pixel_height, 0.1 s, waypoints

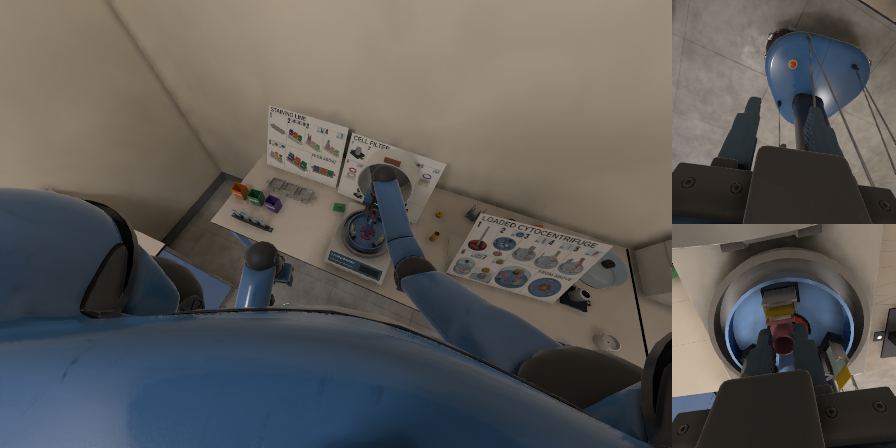R 152 777 460, 0 100 -1, 92 0 -38, 20. L -176 734 182, 0 100 0, 99 0 -14, 44. Base. Camera 954, 0 88 47, 100 0 0

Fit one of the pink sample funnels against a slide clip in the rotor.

R372214173501500500493 L281279221501501500500 B500500500
